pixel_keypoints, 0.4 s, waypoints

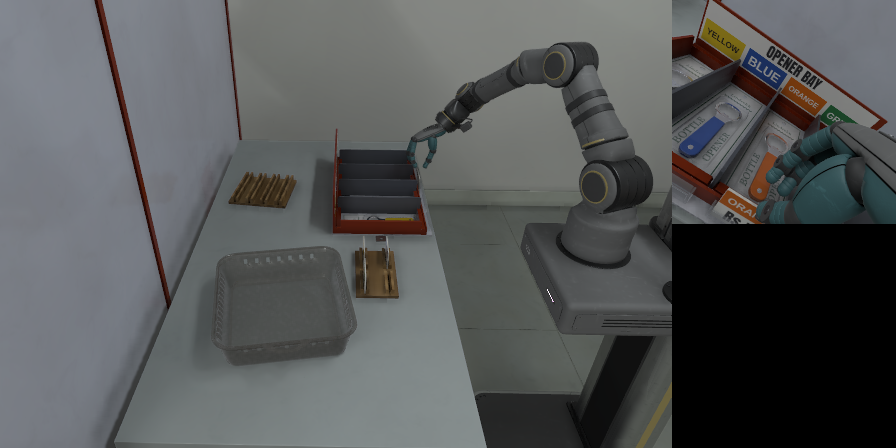R 231 -166 1425, -9 93 37, -99 -12 7, 14, tips 13 26 105, 20 53 106, 5 52 105. Base. Camera 731, 0 -83 -55

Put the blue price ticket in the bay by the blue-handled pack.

R589344500590410500574408500t500499499i500500500m500500500 B564505500
